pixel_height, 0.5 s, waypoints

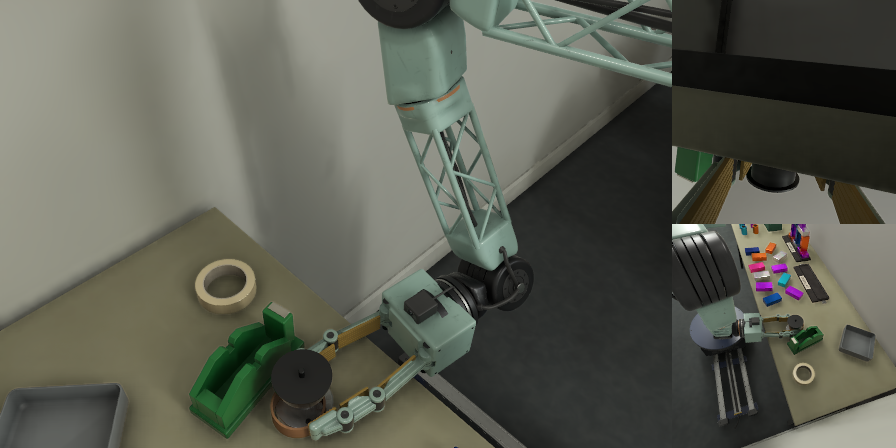R -38 712 377, -82 6 -56, 56 1 -83, 69. Camera 742, 0 71 70, 100 0 0

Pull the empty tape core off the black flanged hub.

R307400027500500498513
